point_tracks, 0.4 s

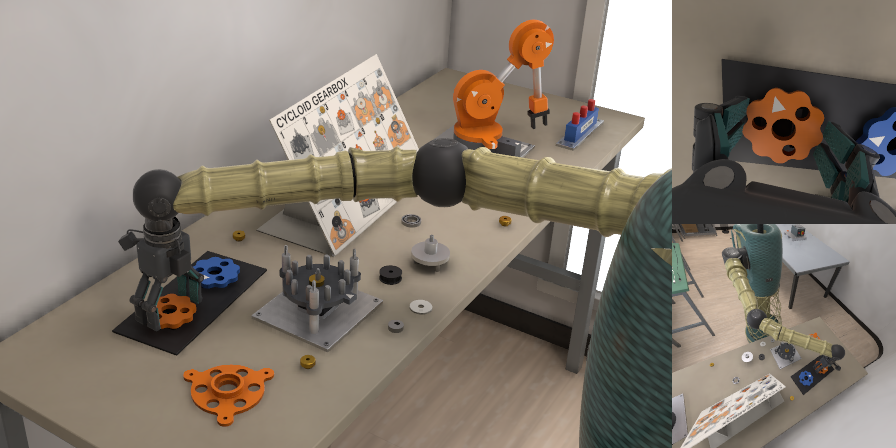R -299 150 1712, -2 86 52, 59 -41 69, 93. Base. Camera 1888, 1 -86 -51
0: (163.2, 250.2, 1.650)
1: (145.4, 321.3, 1.673)
2: (190.3, 292.0, 1.751)
base: (0.000, 0.000, 0.000)

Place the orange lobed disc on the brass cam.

0: (163.9, 247.2, 1.647)
1: (148.6, 317.4, 1.673)
2: (188.8, 290.3, 1.745)
